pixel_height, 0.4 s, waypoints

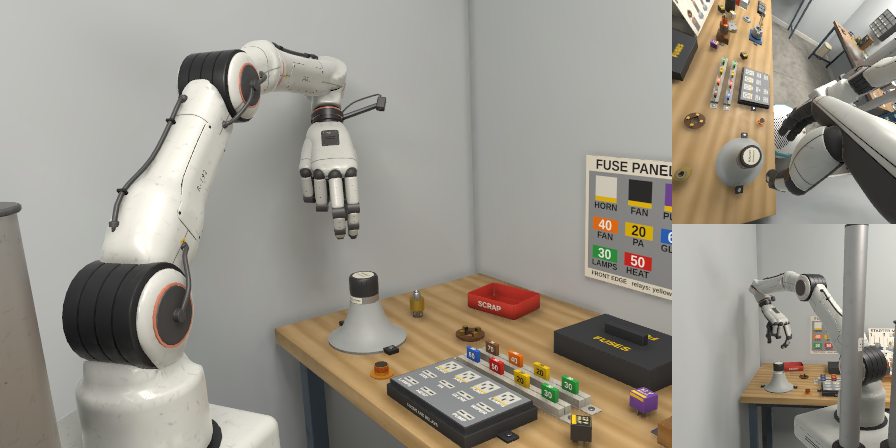R -2 278 1236, 0 99 15, 1 15 -99, 72, tips 22 20 176, 34 113 178, 9 114 177, -14 57 94, -30 55 84. Base. Camera 536, -2 22 97, 100 7 0

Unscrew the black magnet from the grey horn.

R358242205501555500501t500500500i500499500m500500501r500500500l500500500 B500500500
